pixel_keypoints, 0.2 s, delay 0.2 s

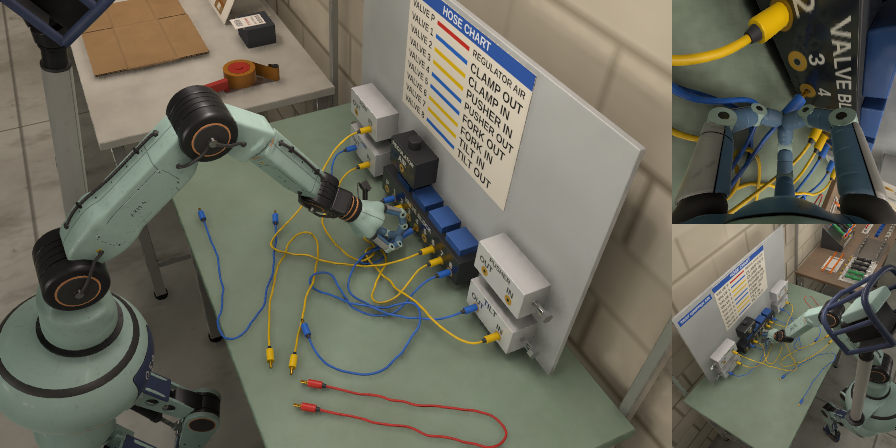R 152 30 1511, 75 40 53, 56 4 -83, 1, tips 0 -10 133, 6 3 130, -7 6 134. Base. Camera 1105, 0 -72 -70

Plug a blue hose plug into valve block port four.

R533479500568509498572509502t500509494i494497496m512492490 B500500500
